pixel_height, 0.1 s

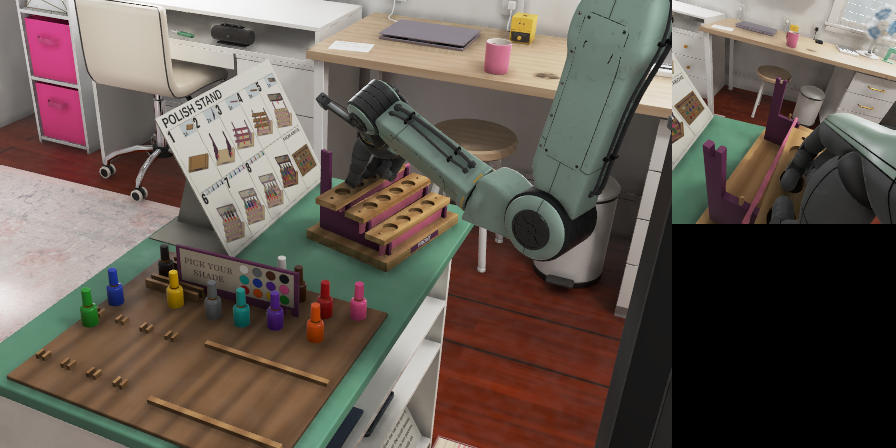R 63 654 1356, -30 93 20, 60 1 80, 1, tips 22 41 129, 24 69 131, 8 54 76, -14 52 68. Base. Camera 803, 1 48 88, 100 -2 0

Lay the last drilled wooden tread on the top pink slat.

R365169152500504499499t501508496i501494497m500500500r500499500 B500500500
